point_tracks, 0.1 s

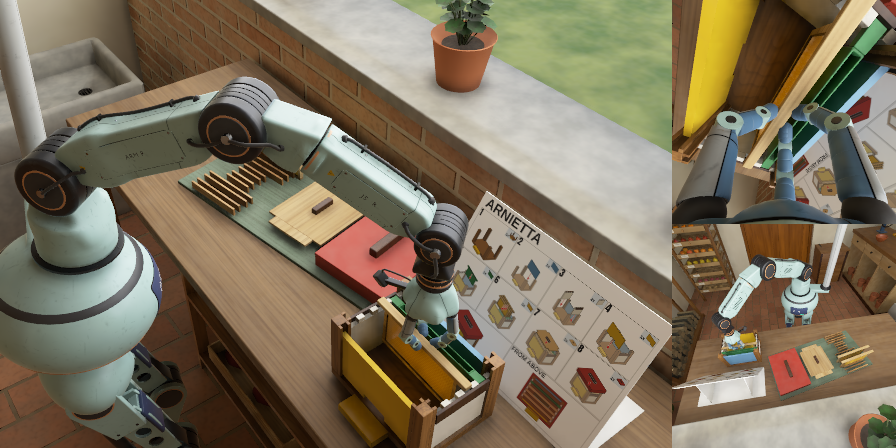R 156 202 1254, -2 74 68, 81 -38 44, 17, tips 0 -16 147, 14 10 147, -14 10 147. Base. Camera 1131, 0 -75 -66
0: (430.9, 292.0, 1.173)
1: (415.3, 342.6, 1.246)
2: (431.3, 332.9, 1.262)
3: (0.000, -0.016, 0.147)
4: (0.014, 0.010, 0.147)
5: (-0.014, 0.010, 0.147)
base: (0.000, 0.000, 0.000)

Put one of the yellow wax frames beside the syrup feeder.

0: (430.4, 293.7, 1.174)
1: (418.1, 342.2, 1.251)
2: (427.7, 336.5, 1.260)
3: (0.000, 0.003, 0.137)
4: (0.007, -0.003, 0.141)
5: (-0.007, -0.003, 0.141)
